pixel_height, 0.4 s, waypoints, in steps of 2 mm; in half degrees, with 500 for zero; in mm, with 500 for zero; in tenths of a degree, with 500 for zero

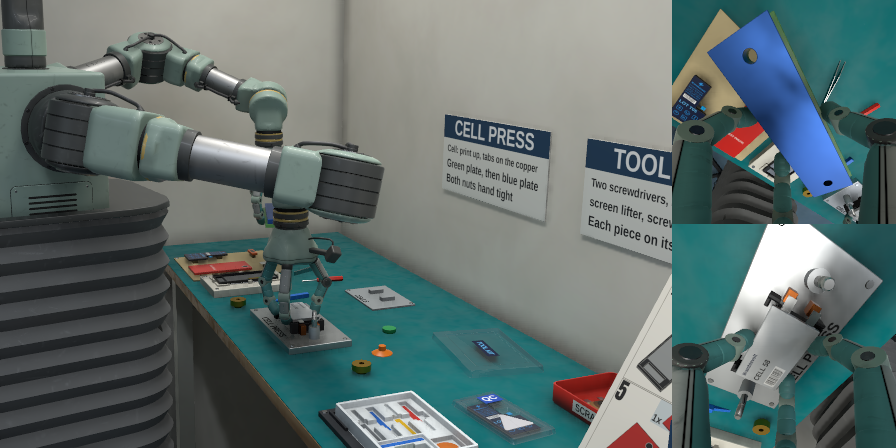R -69 454 1362, 1 100 1, -92 1 -39, 53, tips 0 -40 147, 26 19 145, -25 19 145. L -136 370 1758, 2 100 1, 99 -2 13, 64, tips 0 47 147, 31 -19 146, -30 -20 146. Base. Camera 1290, 0 22 98, 100 -1 0

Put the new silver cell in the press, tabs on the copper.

R291313416499500501505t500497500i503502500m497502500 L270213461500500501485t500483497i497510498m505511497 B500500500
